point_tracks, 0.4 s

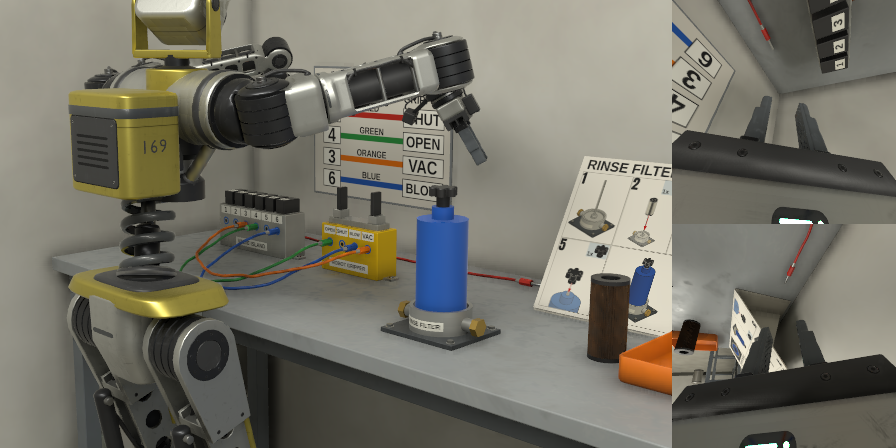R 274 -129 1863, 50 87 7, 19 -18 96, 32. L -147 -208 2266, -8 79 61, -98 3 -18, 31. Base. Camera 475, 0 -98 -18
0: (447.8, 100.7, 1.855)
1: (477.9, 157.1, 1.838)
2: (479.2, 154.0, 1.888)
10: (274.1, 88.5, 2.193)
11: (260.7, 133.8, 2.261)
12: (282.8, 133.4, 2.270)
base: (0.000, 0.000, 0.000)

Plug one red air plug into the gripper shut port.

0: (482.9, 83.6, 1.856)
1: (508.7, 140.8, 1.829)
2: (515.5, 138.1, 1.875)
10: (293.7, 75.4, 2.221)
11: (274.7, 119.9, 2.283)
12: (295.2, 119.0, 2.304)
